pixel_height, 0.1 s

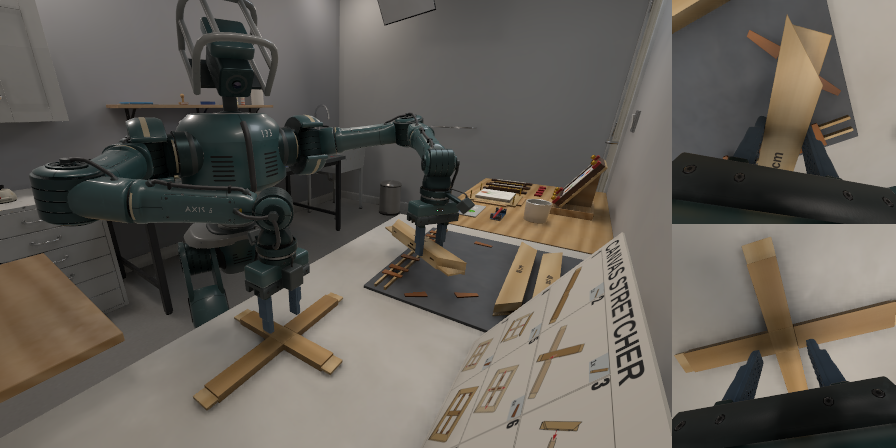R -100 364 485, 0 100 0, 60 0 80, 56. L 227 326 696, 0 100 0, -95 0 -31, 43. Base. Camera 422, 0 35 94, 100 0 0

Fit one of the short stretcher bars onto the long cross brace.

R282317051500498499500 L408251097500477500490 B500500500
